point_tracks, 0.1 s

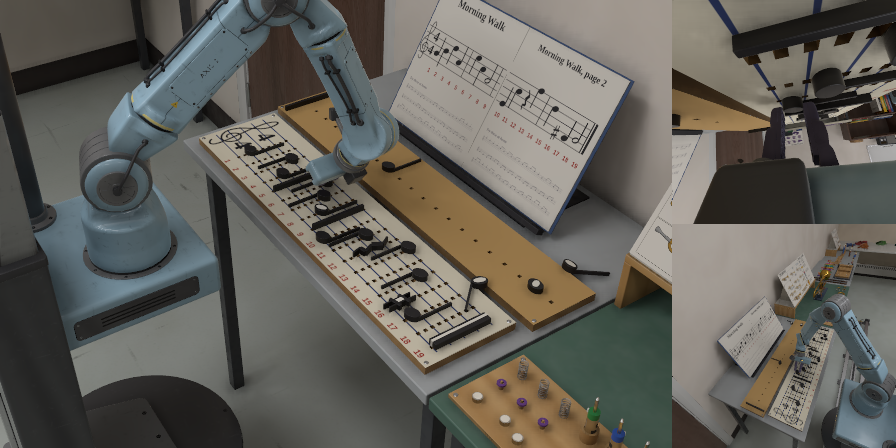R -5 -95 1787, -34 33 88, -82 34 -45, 20. Base. Camera 1038, -1 -79 -61
0: (354.9, 149.4, 1.681)
1: (340.9, 170.8, 1.796)
2: (323.9, 177.4, 1.778)
base: (0.000, 0.000, 0.000)

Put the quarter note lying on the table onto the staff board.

0: (354.9, 149.0, 1.681)
1: (344.1, 169.5, 1.799)
2: (320.7, 178.5, 1.774)
